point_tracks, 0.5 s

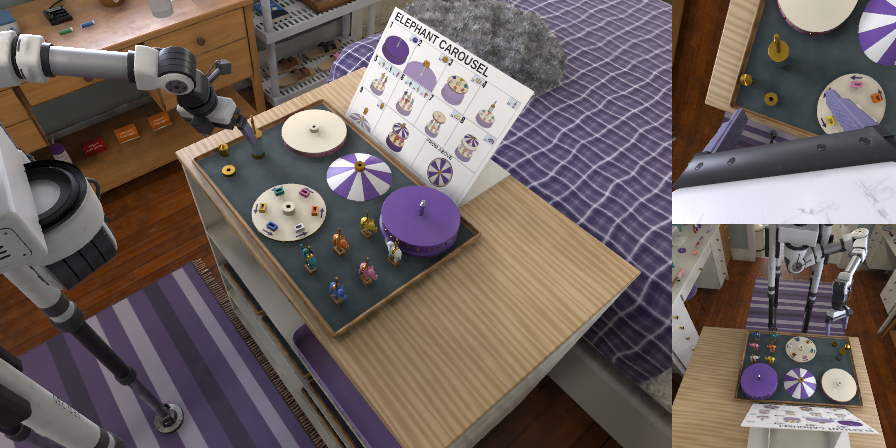R -239 -197 1060, 20 34 92, 94 21 -28, 110. Base. Camera 858, 0 -62 -79
0: (202.3, 102.8, 0.949)
1: (201.4, 128.9, 1.078)
2: (253.0, 138.4, 1.042)
base: (0.000, 0.000, 0.000)

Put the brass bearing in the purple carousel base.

0: (190.5, 98.9, 0.957)
1: (185.5, 121.9, 1.083)
2: (239.2, 131.7, 1.060)
